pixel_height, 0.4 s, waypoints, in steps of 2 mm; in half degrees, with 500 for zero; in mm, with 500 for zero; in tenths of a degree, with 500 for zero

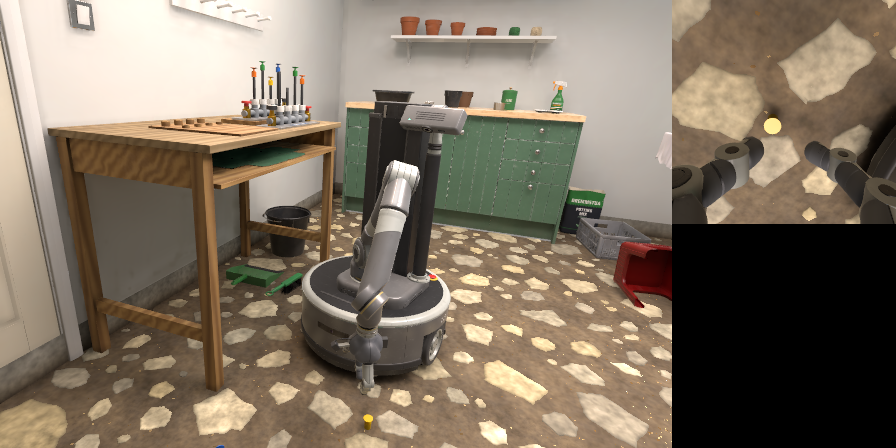R 116 826 990, -1 100 5, -16 -5 99, 37, tips 0 -31 176, 30 124 157, 0 30 178, -30 124 158. Base. Camera 999, 1 32 95, 100 -5 0

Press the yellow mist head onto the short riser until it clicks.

R368407038500500500505t500497500i500500500m500502500r500501499 B500500500
